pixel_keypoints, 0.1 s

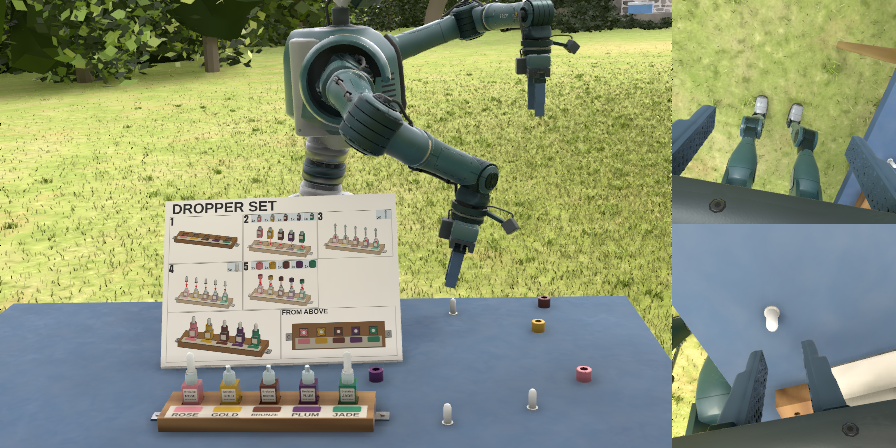R 224 105 1680, -20 94 27, -13 25 -96, 30. L 454 -265 1971, 4 97 25, -8 26 -96, 110. Base. Camera 612, -4 -97 -25

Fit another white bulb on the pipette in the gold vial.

R630502507614582507615595507 L698246500 B500500500
